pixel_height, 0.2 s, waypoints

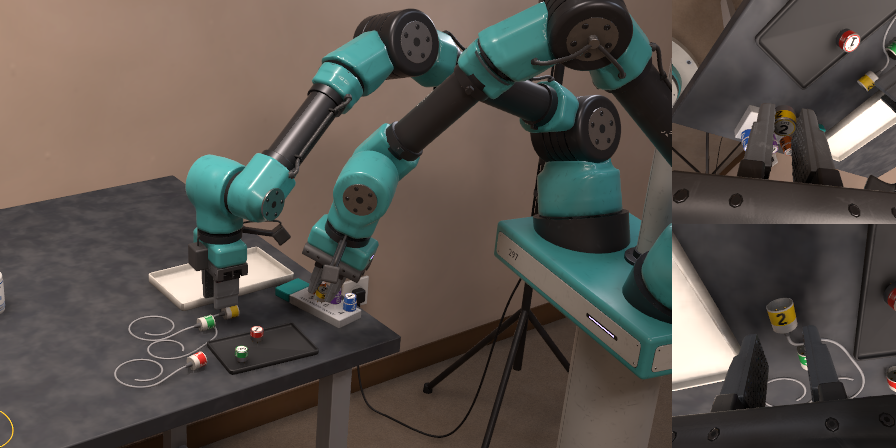R -142 830 1535, 1 100 0, 50 -1 -87, 32. L 24 774 1473, -27 95 17, -89 -31 34, 18. Camera 875, 2 41 91, 100 -5 0

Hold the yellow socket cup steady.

R218295043501498502500 L328283104502498503482
